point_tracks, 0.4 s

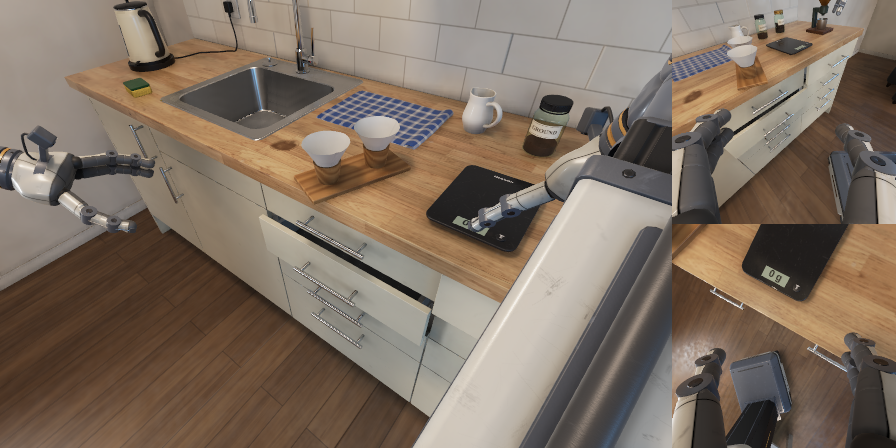R 254 8 430, -3 47 88, 99 12 -3, 126, tips 0 -75 146, 12 74 147, -12 74 147. L -326 -49 557, 89 19 42, 14 76 -64, 116, tips 0 67 146, 12 -66 147, -12 -66 147. Camera 1370, -4 -73 -68
0: (607.9, 171.0, 0.324)
1: (479.3, 221.9, 0.432)
2: (597.3, 236.2, 0.427)
3: (0.000, -0.075, 0.146)
4: (0.012, 0.074, 0.147)
5: (-0.012, 0.074, 0.147)
10: (42.1, 174.8, 0.506)
11: (123.8, 224.8, 0.513)
12: (143.3, 165.9, 0.600)
13: (0.000, 0.067, 0.146)
14: (0.012, -0.066, 0.147)
15: (-0.012, -0.066, 0.147)

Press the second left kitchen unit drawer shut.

0: (608.0, 171.1, 0.324)
1: (479.4, 221.9, 0.432)
2: (597.3, 236.2, 0.428)
10: (108.1, 208.8, 0.536)
11: (187.3, 247.3, 0.558)
12: (191.8, 201.3, 0.629)
13: (0.000, 0.056, 0.146)
14: (0.012, -0.049, 0.147)
15: (-0.012, -0.049, 0.147)
